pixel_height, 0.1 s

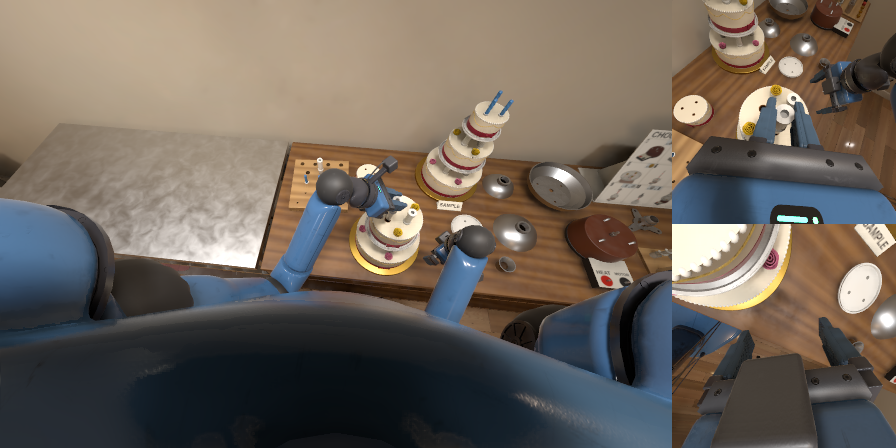R 335 688 231, 11 97 23, 79 -22 57, 94. L 166 516 310, 76 61 22, 28 0 -96, 23. Base. Camera 854, 0 90 43, 100 0 0

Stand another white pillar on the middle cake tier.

R439249166 L397200334499501500495 B500500500
